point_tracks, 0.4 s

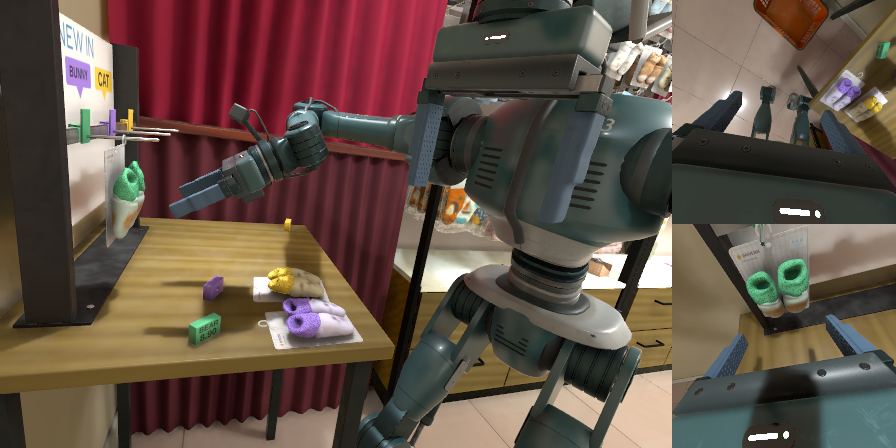R -235 -40 539, -89 43 -15, -30 -30 91, 109. L 116 -31 287, -14 95 26, -61 -29 74, 110. Base. Camera 304, 14 -95 -26
0: (255.3, 165.9, 0.556)
1: (179.3, 208.4, 0.480)
2: (187.6, 188.5, 0.597)
10: (515.8, 25.8, 0.256)
11: (414.2, 171.4, 0.335)
12: (560.9, 206.1, 0.240)
base: (0.000, 0.000, 0.000)

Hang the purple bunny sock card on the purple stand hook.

0: (271.1, 164.7, 0.533)
1: (220.0, 237.1, 0.477)
2: (219.3, 211.6, 0.594)
10: (515.9, 25.9, 0.256)
11: (414.2, 171.5, 0.335)
12: (561.1, 206.3, 0.239)
